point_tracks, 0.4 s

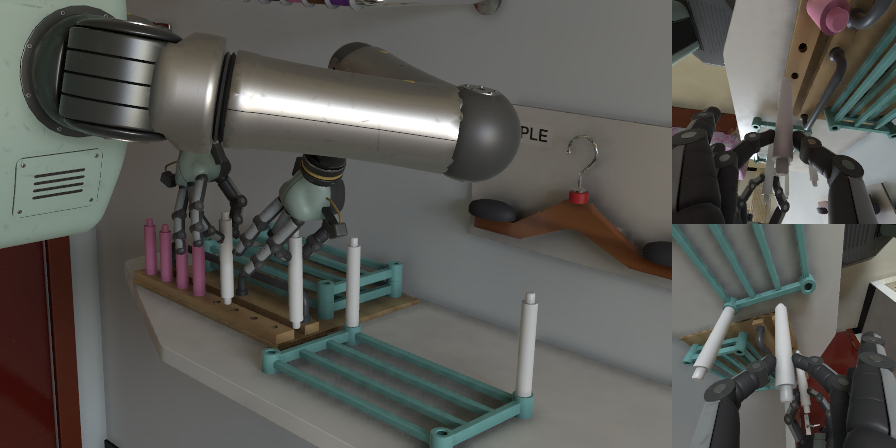R -57 40 1421, -25 74 62, -86 12 -49, 14, tips 0 -16 144, 23 89 140, 0 15 145, -23 82 144. L -176 11 1552, 34 94 -4, 65 -20 73, 14, tips 0 16 144, 23 -78 145, 0 -15 145, -23 -78 145. Base. Camera 593, 2 -96 -27
0: (315.0, 187.4, 1.347)
1: (305.9, 248.9, 1.430)
2: (285.6, 252.0, 1.413)
3: (0.000, -0.016, 0.144)
4: (0.023, 0.089, 0.140)
5: (0.000, 0.015, 0.145)
6: (-0.023, 0.082, 0.144)
10: (199.5, 159.5, 1.556)
11: (232.1, 228.0, 1.564)
12: (216.6, 232.4, 1.539)
13: (0.000, 0.016, 0.144)
14: (0.023, -0.078, 0.145)
15: (0.000, -0.015, 0.145)
16: (-0.023, -0.078, 0.145)
base: (0.000, 0.000, 0.000)

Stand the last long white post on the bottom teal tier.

0: (350.4, 201.8, 1.262)
1: (340.8, 267.0, 1.343)
2: (327.2, 268.3, 1.336)
3: (0.000, 0.011, 0.129)
5: (0.000, -0.025, 0.119)
10: (208.5, 164.4, 1.495)
11: (241.7, 235.3, 1.504)
12: (233.6, 238.4, 1.488)
13: (0.000, -0.011, 0.129)
14: (0.023, -0.077, 0.145)
15: (0.000, 0.026, 0.120)
16: (-0.023, -0.077, 0.145)
